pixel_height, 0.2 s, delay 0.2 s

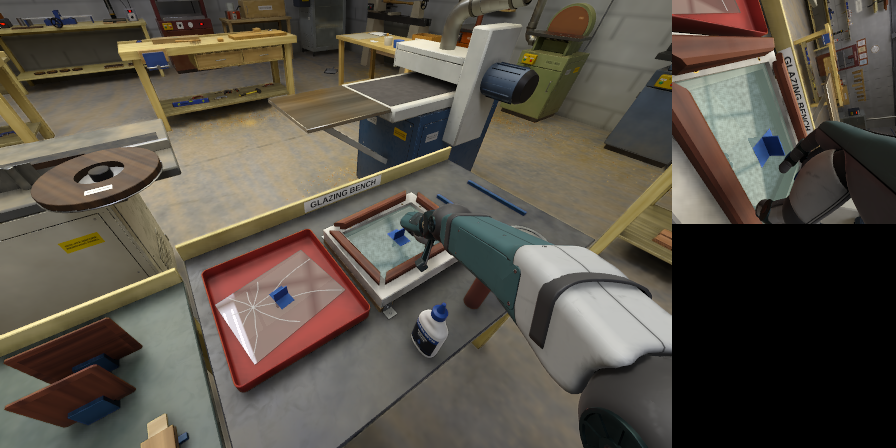R 226 513 492, 43 86 27, -54 1 84, 24, tips 18 20 124, 15 74 125, 6 43 74. Base. Head 59 43. Camera 622, 0 68 73, 100 0 0

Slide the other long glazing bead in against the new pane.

R417235109500500501501t498500500i500500500m500500500 B500500500
